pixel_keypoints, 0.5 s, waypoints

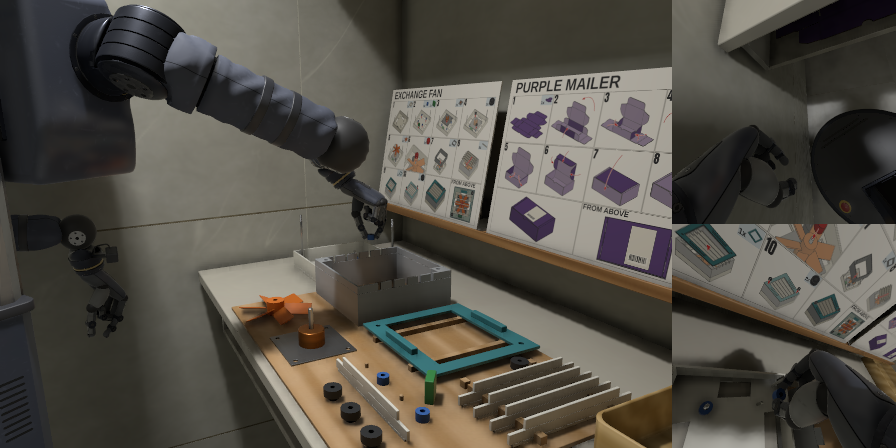R 82 22 1228, 4 98 21, 99 -2 -10, 4, tips 15 34 124, 16 61 125, 7 45 63, -10 42 56, -22 41 51. L -505 229 1116, -23 97 -11, -49 -21 -85, 10, tips 15 -29 125, 15 -64 125, 6 -44 74, -10 -40 66, -22 -39 60. Base. Camera 1189, -3 -98 -22

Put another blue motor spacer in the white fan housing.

R532468508531541508538541509t501509497i502491497m500500500r500499501l501499501 L280576500260657503270658498t501501500i499499500m500500500r500500499l500500500 B500500500
